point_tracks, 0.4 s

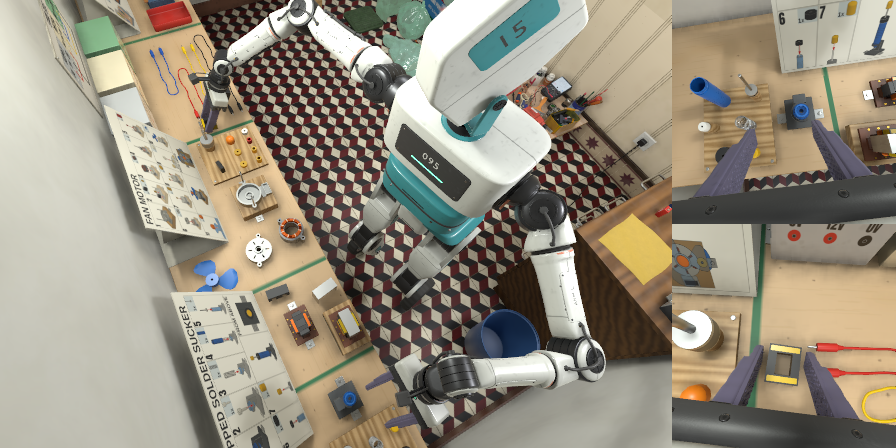R -467 -369 1308, -46 50 73, -36 -86 36, 57. L 105 412 828, -43 55 71, -47 -81 34, 76. Camera 1887, 6 -41 -91
0: (213.3, 96.0, 1.221)
1: (208.5, 129.3, 1.294)
2: (203.6, 113.3, 1.322)
10: (411.2, 391.5, 0.742)
11: (370.0, 382.4, 0.844)
12: (391.6, 423.8, 0.811)

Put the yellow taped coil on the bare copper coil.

0: (213.3, 96.0, 1.221)
1: (207.7, 126.6, 1.299)
2: (204.4, 115.8, 1.318)
10: (411.3, 391.5, 0.742)
11: (370.1, 382.5, 0.844)
12: (391.6, 423.9, 0.811)
